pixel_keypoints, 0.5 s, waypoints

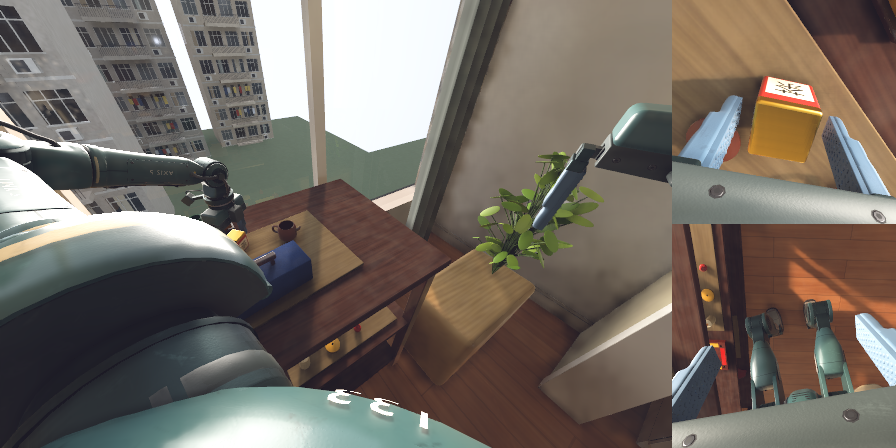R 291 18 234, 0 78 63, 73 43 -53, 110. L -294 41 656, 0 77 63, 27 -61 74, 66. Base. Head 43 39. Camera 494, 0 -78 -63

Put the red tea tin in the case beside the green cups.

R885341501 L386469500403515469396524533 B500500500
